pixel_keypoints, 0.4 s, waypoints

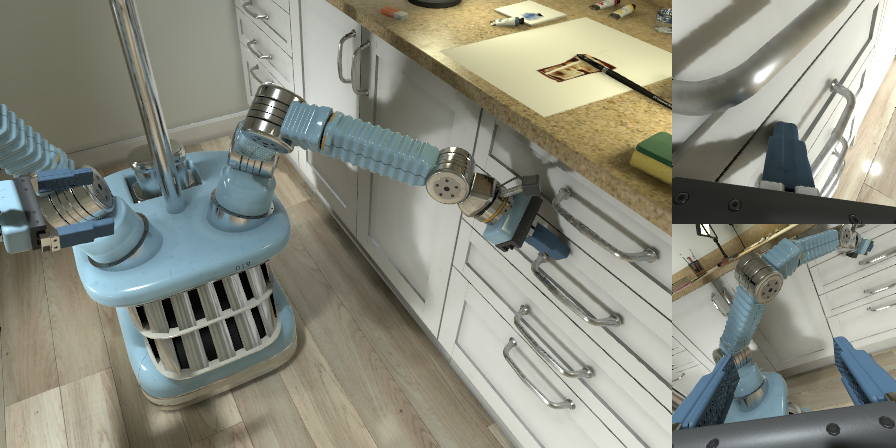R -357 -33 791, 81 -21 56, 51 73 -46, 94. L 370 45 892, 83 55 11, -49 81 -32, 0. Camera 710, -1 -75 -66

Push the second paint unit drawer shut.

R166490500248426500271508500 L651477496704550493712524498
